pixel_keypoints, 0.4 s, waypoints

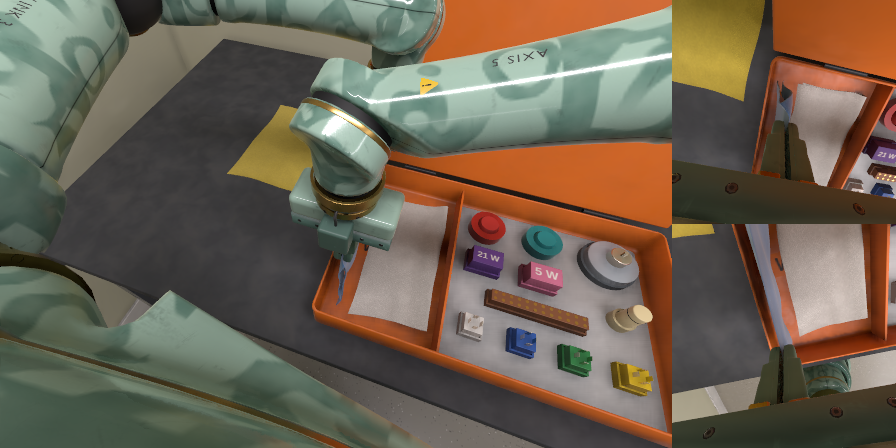R 11 35 415, 0 54 84, 94 28 -18, 2. L 74 -112 512, 0 55 84, 94 28 -19, 2. Base. Head 29 57. Camera 514, 0 -54 -84

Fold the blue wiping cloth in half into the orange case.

R525482546514552534525558536 L567322533558416527548412525 B500499500 E500500
